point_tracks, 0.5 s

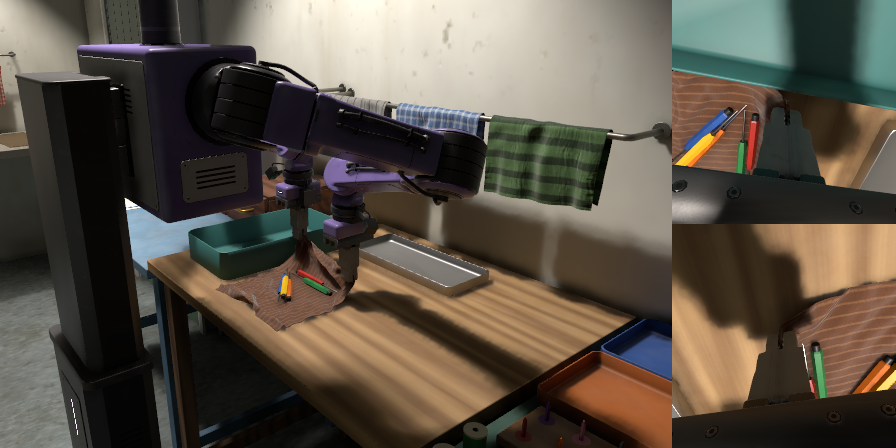R 27 104 1209, 2 95 32, -79 21 -58, 3. L -85 21 1358, 1 95 32, 79 -20 57, 3. Base. Camera 536, -1 -95 -32
0: (347.3, 218.3, 1.171)
1: (352.3, 271.5, 1.216)
2: (343.9, 274.3, 1.203)
10: (297.3, 182.4, 1.320)
11: (302.8, 231.1, 1.364)
12: (294.7, 233.1, 1.351)
base: (0.000, 0.000, 0.000)

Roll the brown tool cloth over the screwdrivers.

0: (361.5, 222.5, 1.197)
1: (358.8, 276.9, 1.231)
2: (350.1, 278.2, 1.216)
10: (315.5, 190.9, 1.360)
11: (313.7, 239.8, 1.393)
12: (305.5, 240.4, 1.378)
